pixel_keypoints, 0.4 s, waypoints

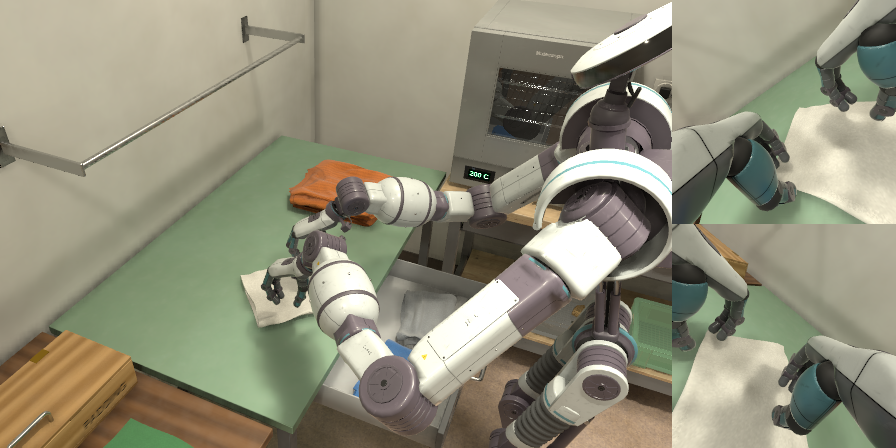R -82 103 1690, -4 82 57, -99 -12 10, 32, tips 21 32 153, 30 84 154, 6 84 154. L -131 202 1556, -3 82 57, 91 27 -33, 33, tips 21 -31 153, 30 -85 154, 6 -85 155. Base. Camera 1938, 1 -82 -57

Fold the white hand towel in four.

R488511486496566481479554494t500500500i500500500m500501500 L440563493447619492436606497t500500500i500500500m500500500 B500500500
